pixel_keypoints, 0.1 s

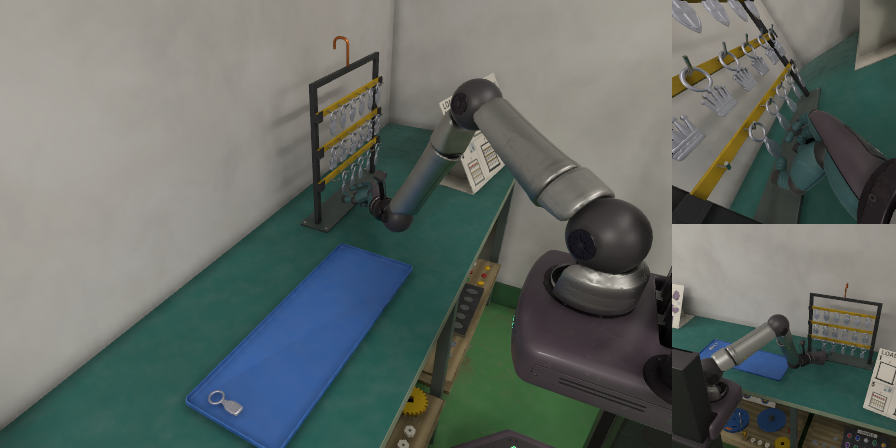R 28 -90 1352, -84 -2 54, 48 -49 73, 13, tips 17 27 107, 17 66 108, 6 44 72, -10 40 62, -22 40 56. Base. Camera 1496, -1 -84 -54

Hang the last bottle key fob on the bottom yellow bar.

R546451500505457498512447502t500500500i500500500m500500501r500499504l501499502 B500500500
